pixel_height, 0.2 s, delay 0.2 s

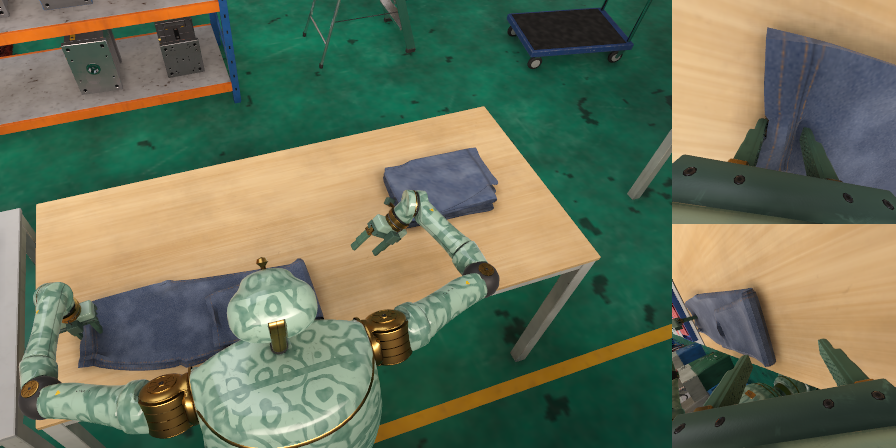R 119 1305 927, -61 76 -20, 72 64 25, 85. L -678 1422 703, 10 99 3, 94 -11 33, 43. Base. Camera 1437, 2 79 62, 100 -2 0

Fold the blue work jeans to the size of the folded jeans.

R365247132 L091331014502501495487 B500500500
